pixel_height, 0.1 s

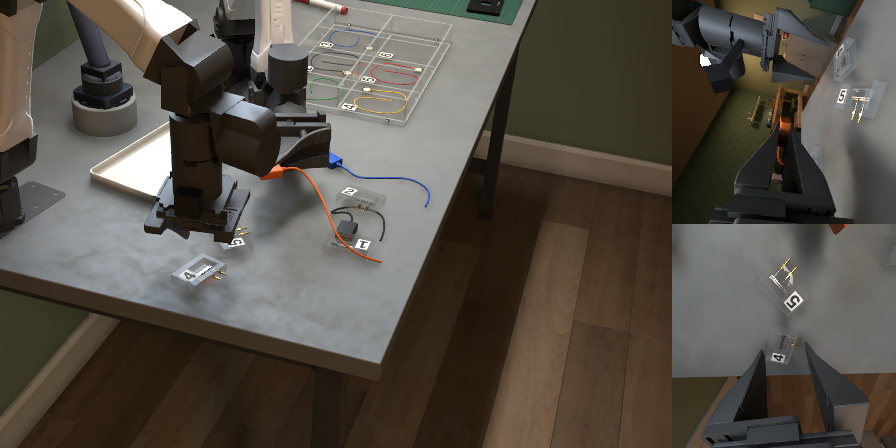R -122 686 1017, 0 100 2, 99 0 -14, 52. L -58 652 1122, 13 -1 -99, -2 100 -1, 12. Camera 746, 3 55 84, 100 -5 0

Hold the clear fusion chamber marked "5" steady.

R214227061499484499500 L265168094500500500490
